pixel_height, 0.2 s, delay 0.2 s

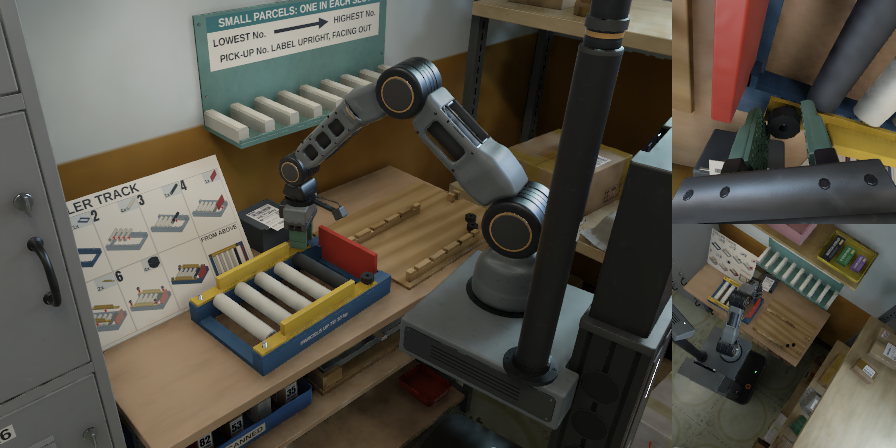R -77 775 1239, 0 100 0, -25 0 -97, 34. Base. Camera 852, 0 51 86, 100 -1 0

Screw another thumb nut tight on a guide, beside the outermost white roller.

R300236081500501500510 B500500500
